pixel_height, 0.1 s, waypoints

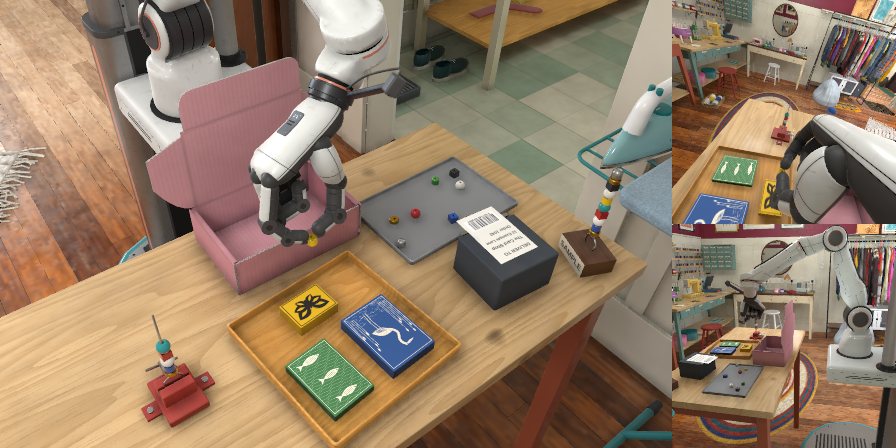R -39 616 624, 17 93 -32, -89 1 -46, 0, tips 24 51 155, 26 79 157, 9 63 93, -14 59 83, -31 58 75. Base. Camera 782, 0 68 73, 100 0 0

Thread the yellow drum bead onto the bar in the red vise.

R262254186499499500501t501506498i501495498m500500500r500500500l501500500 B500500500
